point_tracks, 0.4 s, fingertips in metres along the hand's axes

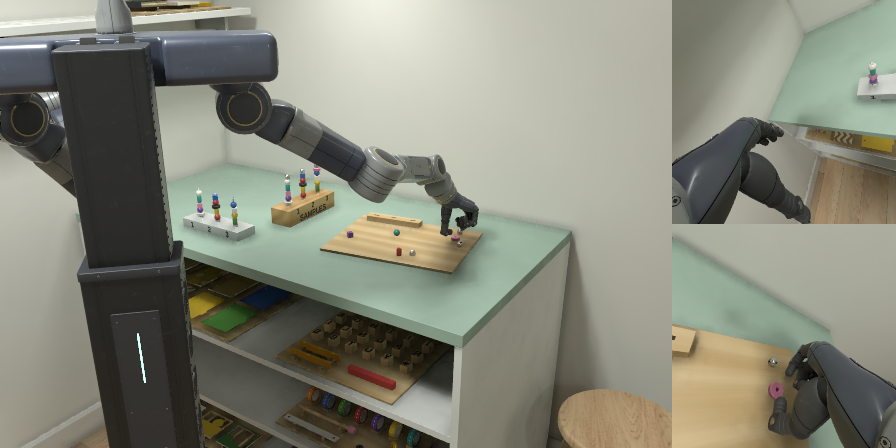R 322 27 1743, 5 93 37, 82 -25 51, 19, tips 17 24 106, 17 71 108, 7 44 74, -10 40 66, -22 39 59. L -630 -125 1661, 2 93 36, 17 35 -92, 96, tips 15 12 123, 21 -106 124, 4 -106 125, -13 -107 122, -28 -104 102. Base. Camera 683, -2 -93 -36
0: (456.4, 190.5, 1.699)
1: (450.4, 234.9, 1.734)
2: (461.0, 231.1, 1.753)
3 thumb: (0.017, 0.024, 0.106)
4 index: (0.017, 0.071, 0.108)
5 middle: (0.007, 0.044, 0.074)
6 ring: (-0.010, 0.040, 0.066)
7 little: (-0.022, 0.039, 0.059)
10: (79.5, 127.3, 1.618)
11: (82.7, 180.4, 1.607)
12: (91.1, 167.7, 1.714)
13 thumb: (0.015, 0.012, 0.123)
14 index: (0.021, -0.106, 0.124)
15 middle: (0.004, -0.106, 0.125)
16 ring: (-0.013, -0.107, 0.122)
17 little: (-0.028, -0.104, 0.102)
base: (0.000, 0.000, 0.000)

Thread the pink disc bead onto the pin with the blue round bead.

0: (455.9, 198.2, 1.706)
1: (450.1, 242.2, 1.741)
2: (460.5, 238.3, 1.761)
3 thumb: (0.017, 0.023, 0.106)
6 ring: (-0.010, 0.040, 0.065)
7 little: (-0.021, 0.040, 0.059)
10: (79.3, 127.3, 1.618)
11: (82.7, 180.5, 1.607)
12: (91.0, 167.7, 1.714)
